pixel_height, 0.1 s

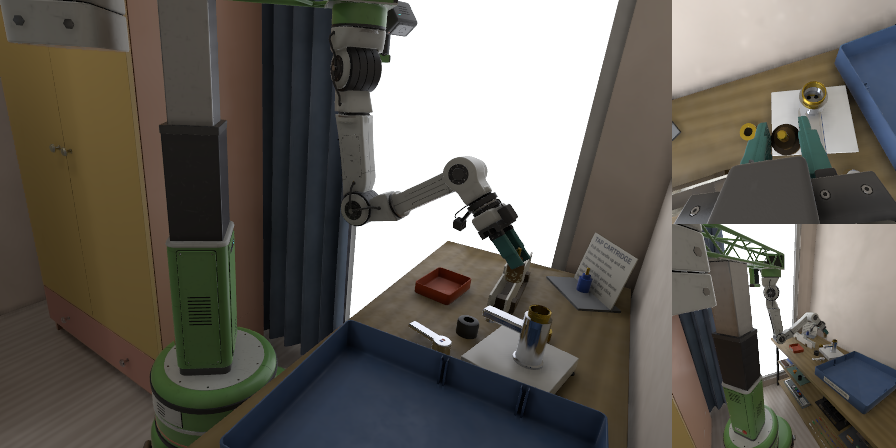R 417 356 824, 52 72 -46, -67 0 -75, 33. Base. Camera 582, 2 34 94, 100 -5 0

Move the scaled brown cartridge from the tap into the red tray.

R502253215500493500490 B500500500
